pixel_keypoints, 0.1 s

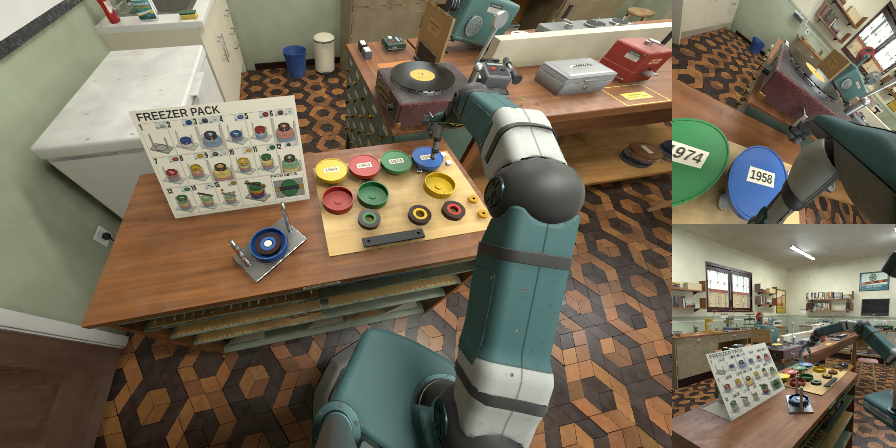R 321 -268 789, 0 56 83, 18 -82 55, 96, tips 15 -19 119, 21 113 120, 4 113 121. Base. Head 30 56. Camera 1421, 0 -56 -83

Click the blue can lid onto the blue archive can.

R607332510594399509592366508t500500500i500500500m500500500 B500500500
